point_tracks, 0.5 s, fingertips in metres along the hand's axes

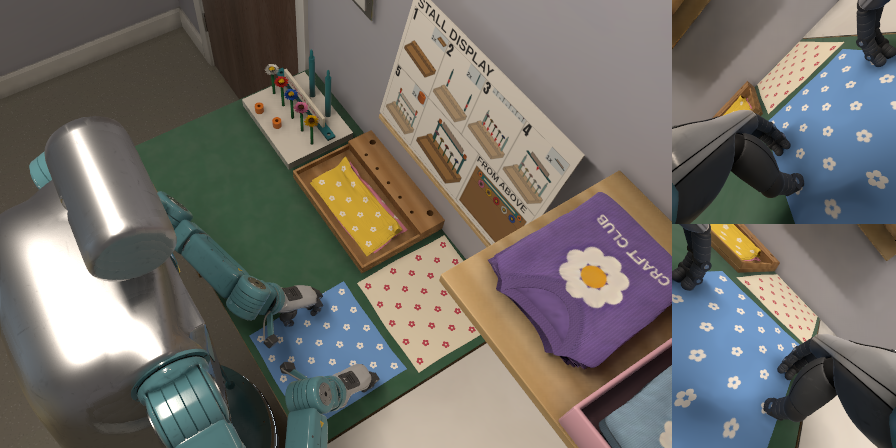R 30 352 1401, -1 51 86, 84 -46 28, 41, tips 15 19 124, 21 75 125, 4 74 125. L -77 206 1484, -1 51 86, -84 46 -29, 40, tips 15 -19 124, 21 -75 125, 4 -75 125. Base. Camera 1399, 2 -51 -86
0: (351.3, 372.0, 1.297)
1: (337.2, 397.4, 1.392)
2: (361.5, 382.2, 1.409)
3 thumb: (0.015, 0.019, 0.124)
4 index: (0.021, 0.075, 0.125)
5 middle: (0.004, 0.074, 0.125)
10: (298.6, 292.4, 1.381)
11: (288.7, 321.7, 1.476)
12: (311.9, 308.3, 1.493)
13 thumb: (0.015, -0.019, 0.124)
14 index: (0.021, -0.075, 0.125)
15 middle: (0.004, -0.075, 0.125)
base: (0.000, 0.000, 0.000)

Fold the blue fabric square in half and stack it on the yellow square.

0: (351.3, 372.3, 1.300)
1: (337.0, 397.7, 1.394)
2: (361.3, 382.5, 1.412)
3 thumb: (0.016, 0.019, 0.125)
5 middle: (0.004, 0.075, 0.126)
10: (298.7, 293.2, 1.384)
11: (288.8, 322.4, 1.479)
12: (311.9, 308.9, 1.496)
13 thumb: (0.015, -0.019, 0.125)
